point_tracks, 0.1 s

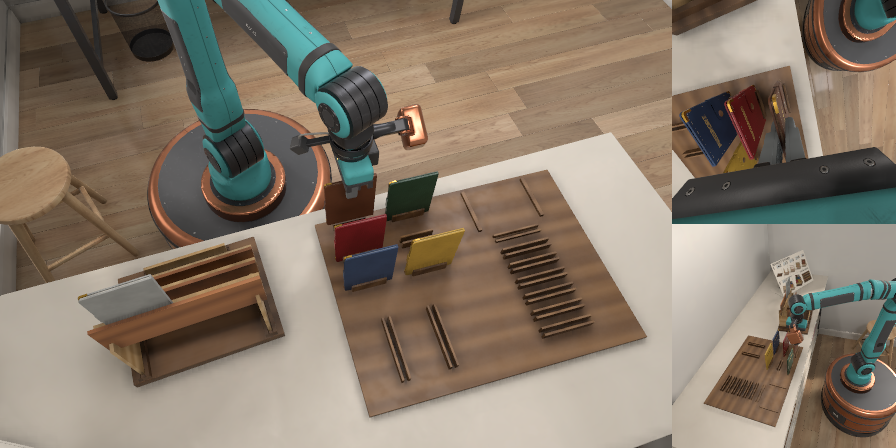R 27 -65 929, 2 50 87, -26 -83 49, 6. Base. Camera 930, -1 -50 -86
0: (350.1, 146.8, 0.825)
1: (351.3, 193.5, 0.923)
2: (347.5, 182.2, 0.935)
base: (0.000, 0.000, 0.000)

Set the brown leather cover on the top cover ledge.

0: (333.7, 128.4, 0.769)
1: (336.4, 178.8, 0.868)
2: (333.4, 169.7, 0.878)
